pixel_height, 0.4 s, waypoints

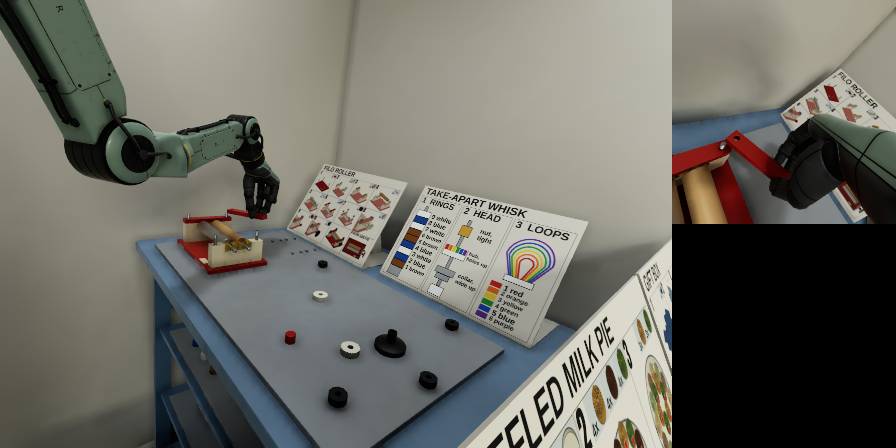R -208 241 975, 0 100 -1, 35 1 94, 19, tips 21 37 148, 31 76 150, 8 74 149, -14 52 67. Base. Camera 370, 3 25 97, 99 -13 0

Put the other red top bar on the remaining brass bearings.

R254208150500444501485t500518495i499490498m500492497r500500500 B500500500
